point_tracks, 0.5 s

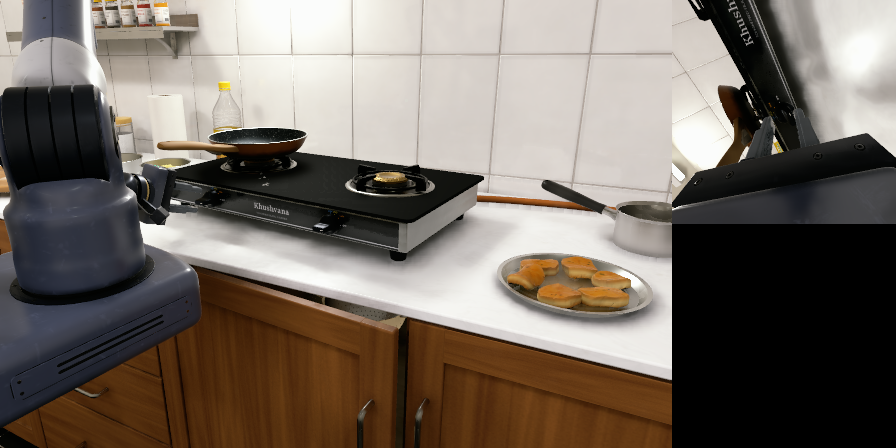R -304 -52 1106, 55 5 83, -26 96 11, 32. Base. Camera 1242, -1 -95 -33
0: (143.2, 192.4, 1.006)
1: (194.4, 186.4, 1.103)
2: (188.8, 210.0, 1.109)
base: (0.000, 0.000, 0.000)

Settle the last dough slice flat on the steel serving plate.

0: (169.6, 169.5, 0.962)
1: (231.4, 170.7, 1.051)
2: (207.3, 217.7, 1.046)
